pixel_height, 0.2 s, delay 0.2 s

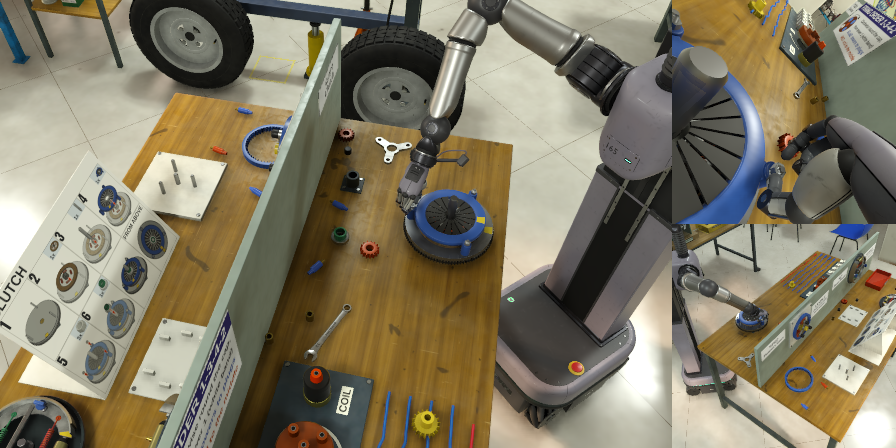R 180 1166 993, -3 100 -4, -55 -5 -83, 10, tips 14 23 90, 15 55 91, 6 37 62, -8 33 55. Base. Camera 1244, 0 78 63, 100 0 0

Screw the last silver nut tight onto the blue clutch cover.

R411207077500462500498t500499500i500493501m500500499r500500499 B500500500
